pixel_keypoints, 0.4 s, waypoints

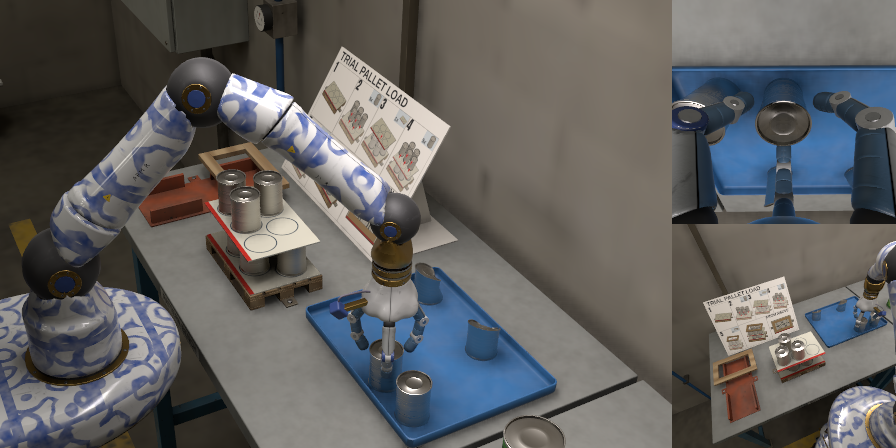R 80 202 1489, -2 84 55, 5 -55 84, 67, tips 0 -42 147, 36 21 147, -36 21 147. Base. Camera 1048, 1 -84 -55

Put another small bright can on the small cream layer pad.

R553600500549712504549667496t500511500i495497500m509495500 B500500500
